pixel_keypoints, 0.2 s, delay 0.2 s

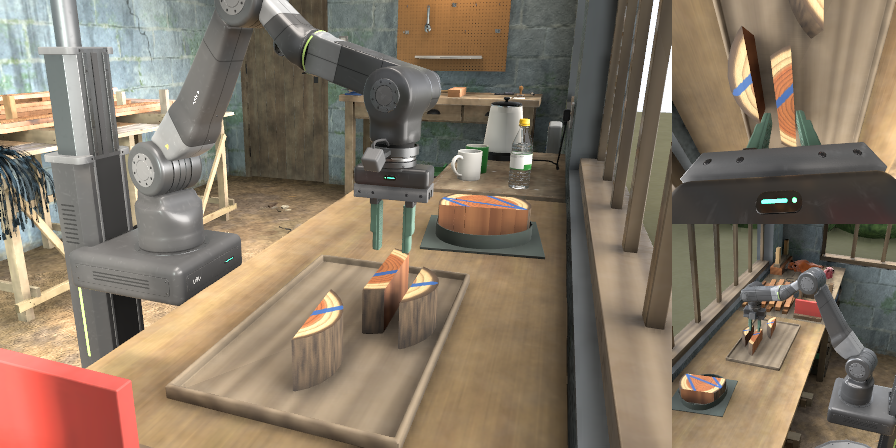R 86 29 872, 0 96 30, -94 -10 33, 35. Base. Camera 402, 0 -96 -29

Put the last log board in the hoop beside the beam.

R554439509573555507531547511
